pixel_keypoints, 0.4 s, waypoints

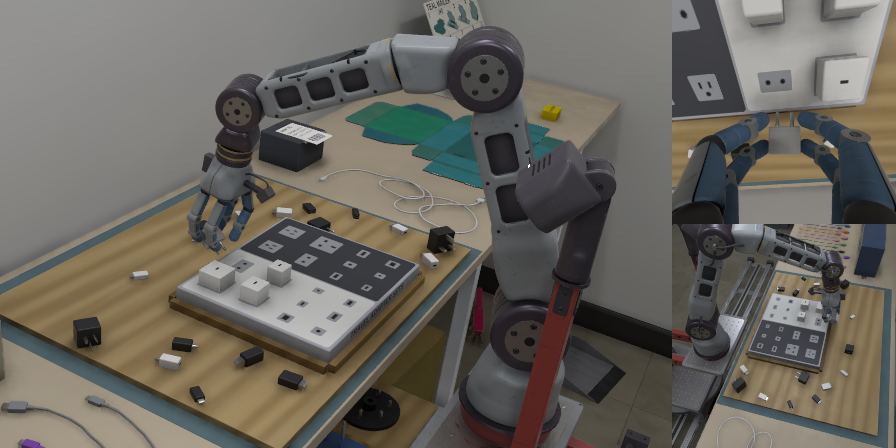R -204 17 1460, -24 82 51, -54 33 -78, 31, tips 19 -23 147, 18 23 146, -18 26 147, -18 -25 147. Base. Camera 789, 11 -89 -45

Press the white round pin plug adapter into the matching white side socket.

R439459485416520493398539489t500500500i500500500m500493498r500505498 B500500500
